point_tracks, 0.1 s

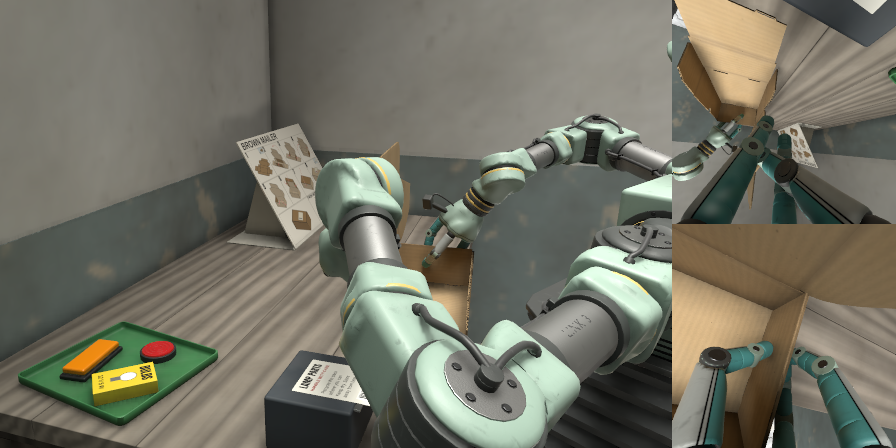R 200 74 1183, -51 72 47, 39 -30 87, 7, tips 0 -22 144, 2 3 146, -8 4 142. L 23 79 794, 0 46 89, -81 52 -27, 32, tips 0 -33 130, 16 -14 156, -15 -8 156. Base. Camera 1286, 0 -96 -29
0: (463.6, 216.9, 1.126)
1: (427.1, 259.7, 1.171)
2: (430.2, 255.3, 1.195)
3: (0.000, -0.022, 0.144)
4: (0.002, 0.003, 0.146)
5: (-0.008, 0.004, 0.142)
10: (353.8, 242.2, 0.687)
11: (336.5, 287.9, 0.787)
12: (365.4, 268.0, 0.801)
13: (0.000, -0.033, 0.130)
14: (0.016, -0.014, 0.156)
15: (-0.015, -0.008, 0.156)
base: (0.000, 0.000, 0.000)

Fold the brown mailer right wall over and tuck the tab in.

0: (464.3, 217.3, 1.124)
1: (428.0, 259.8, 1.171)
2: (431.0, 255.7, 1.193)
3: (0.000, -0.005, 0.136)
4: (-0.016, -0.009, 0.133)
5: (0.008, -0.005, 0.131)
10: (354.0, 242.1, 0.687)
11: (336.6, 287.9, 0.787)
12: (365.6, 267.9, 0.801)
13: (0.000, -0.033, 0.131)
14: (0.016, -0.014, 0.157)
15: (-0.016, -0.008, 0.156)
